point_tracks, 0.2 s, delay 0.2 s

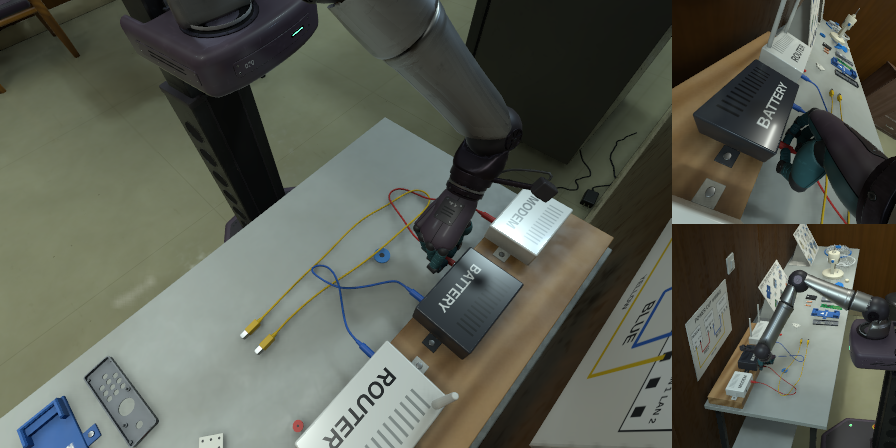R 199 68 617, 19 62 76, -72 61 -32, 0, tips 16 39 104, 18 58 107, 6 45 63, -10 43 56, -22 42 50. Base. Camera 621, -7 -53 -85
0: (449.4, 218.6, 0.526)
1: (448.2, 256.9, 0.620)
2: (441.4, 264.0, 0.614)
3: (0.016, 0.039, 0.104)
4: (0.018, 0.058, 0.107)
5: (0.006, 0.045, 0.063)
6: (-0.010, 0.043, 0.056)
7: (-0.022, 0.042, 0.050)
base: (0.000, 0.000, 0.000)

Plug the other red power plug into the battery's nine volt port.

0: (458.7, 221.3, 0.519)
1: (456.3, 259.6, 0.613)
2: (449.5, 266.9, 0.607)
3: (0.023, 0.064, 0.085)
4: (0.026, 0.030, 0.084)
6: (-0.011, 0.043, 0.055)
7: (-0.022, 0.042, 0.051)
